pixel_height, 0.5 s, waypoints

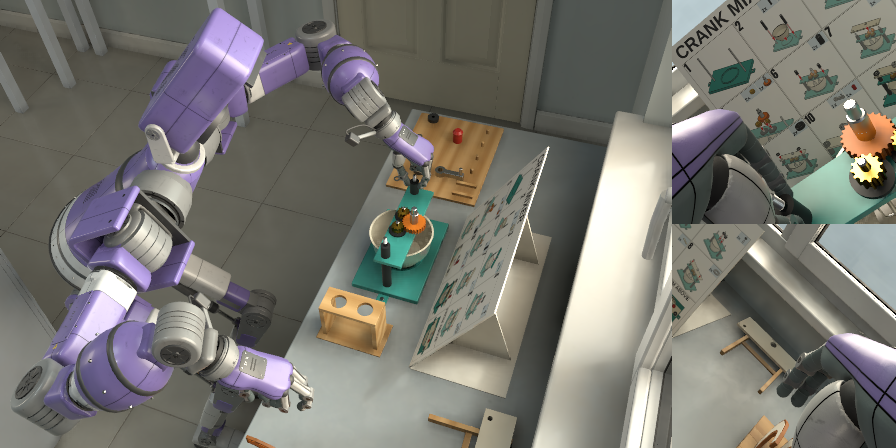R -180 1034 559, 0 100 0, 99 0 -11, 69, tips 15 5 124, 24 89 126, 6 89 126, -10 40 66. L 75 1140 1116, 3 100 1, -92 3 39, 5, tips 15 -32 124, 16 -61 125, 7 -45 63, -10 -42 56. Base. Camera 1287, -6 75 66, 100 8 0

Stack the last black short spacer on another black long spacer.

R275396253t500500500i500500500m500500500r500500500 L413183142500500500495t502489497i501511497m500500500r500499500
